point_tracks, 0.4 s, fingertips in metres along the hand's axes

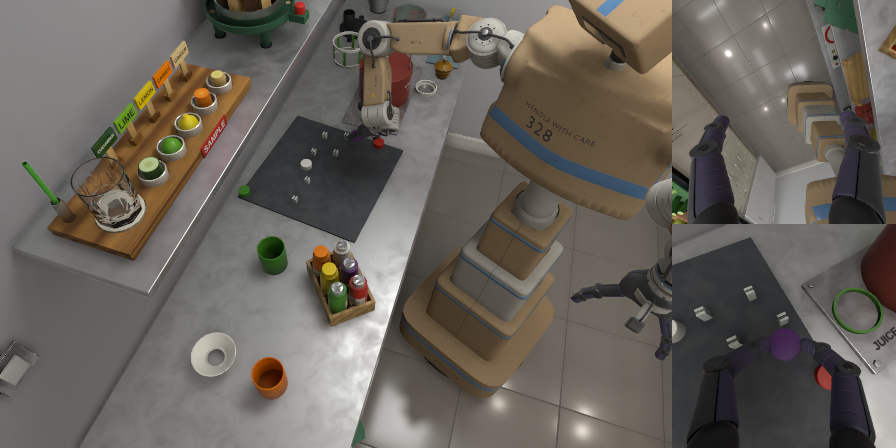R 72 -309 1643, -36 0 93, 82 -48 32, 31, tips 0 -23 146, 0 25 146. L 480 170 811, 1 56 83, -73 -56 40, 126, tips 0 75 146, 0 -74 147. Base. Camera 1260, -1 -56 -83
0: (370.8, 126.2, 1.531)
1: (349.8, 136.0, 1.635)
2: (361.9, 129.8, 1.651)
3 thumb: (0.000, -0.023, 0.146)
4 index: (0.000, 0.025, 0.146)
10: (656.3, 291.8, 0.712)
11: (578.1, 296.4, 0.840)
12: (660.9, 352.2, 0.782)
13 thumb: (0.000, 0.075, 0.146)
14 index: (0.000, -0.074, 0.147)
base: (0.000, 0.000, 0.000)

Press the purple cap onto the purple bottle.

0: (371.8, 142.7, 1.461)
1: (350.0, 152.3, 1.564)
2: (358.3, 146.9, 1.577)
3 thumb: (0.000, 0.002, 0.135)
4 index: (0.000, -0.011, 0.129)
10: (656.1, 292.9, 0.712)
11: (577.8, 297.2, 0.840)
12: (660.6, 353.1, 0.782)
